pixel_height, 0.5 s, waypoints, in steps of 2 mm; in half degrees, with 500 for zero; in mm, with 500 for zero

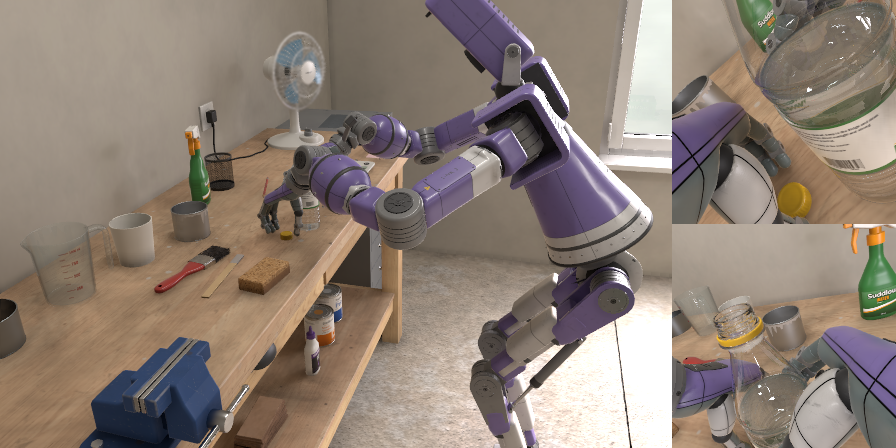R -97 540 1483, -20 65 -74, -96 0 26, 84, tips 15 -1 125, 21 99 126, 4 98 125, -12 97 122. L -149 624 1422, 0 100 0, 85 0 -53, 49, tips 15 -15 124, 21 -79 125, 4 -79 125, -12 -80 122. Camera 1529, -2 40 92, 100 4 0

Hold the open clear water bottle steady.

R304188493500500500499t500498499i500497499m500498500r500500500 L285229450500500500500t500500500i500500500m500500500r500500500
